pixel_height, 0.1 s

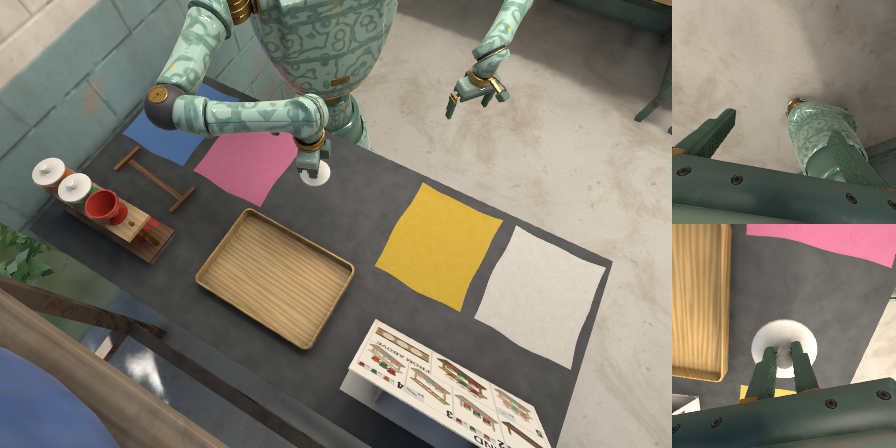R -75 848 508, 1 100 0, 12 0 99, 19. L 372 950 775, 0 100 0, -93 0 -36, 110. Base. Camera 1035, -2 92 39, 100 2 0

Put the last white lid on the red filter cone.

R294170200500504500497 L466107085500500500500 B500500500
